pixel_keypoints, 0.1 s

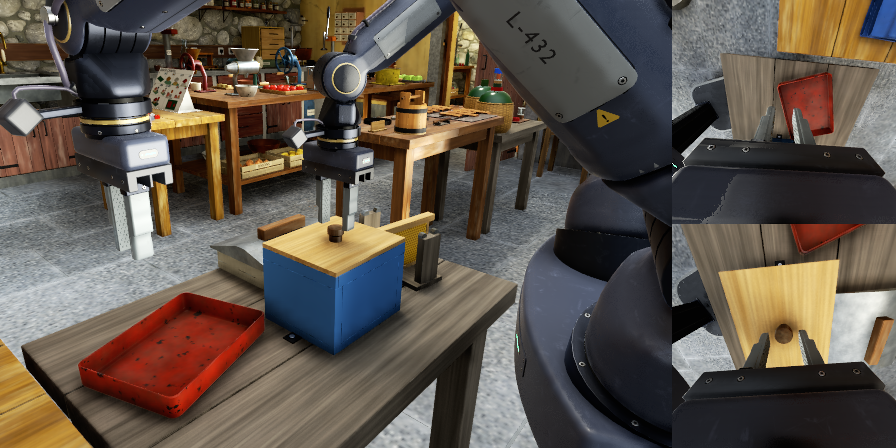R 0 -8 784, -2 93 35, -76 -25 61, 42. L -219 20 518, -2 93 36, -76 -25 60, 25. Base. Camera 452, 2 -93 -36

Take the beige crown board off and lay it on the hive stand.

R501397508 L282361500 B500500500
